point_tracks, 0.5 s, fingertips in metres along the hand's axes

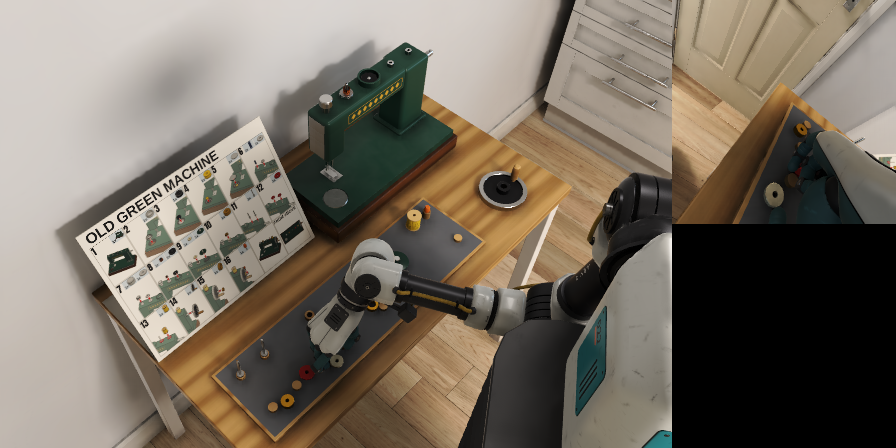R 0 254 1306, 0 61 79, -70 56 -43, 26, tips 17 18 106, 16 75 107, 7 44 74, -10 40 66, -22 39 59. Base. Camera 1222, 0 -61 -80
0: (335.6, 325.9, 1.211)
1: (343.8, 349.1, 1.316)
2: (326.6, 364.9, 1.296)
3 thumb: (0.017, 0.018, 0.106)
4 index: (0.016, 0.075, 0.107)
5 middle: (0.007, 0.044, 0.074)
6 ring: (-0.010, 0.040, 0.066)
7 little: (-0.022, 0.039, 0.059)
base: (0.000, 0.000, 0.000)

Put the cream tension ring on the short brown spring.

0: (335.0, 325.3, 1.212)
1: (342.7, 349.0, 1.317)
2: (326.7, 363.7, 1.298)
3 thumb: (0.017, 0.021, 0.106)
4 index: (0.016, 0.072, 0.107)
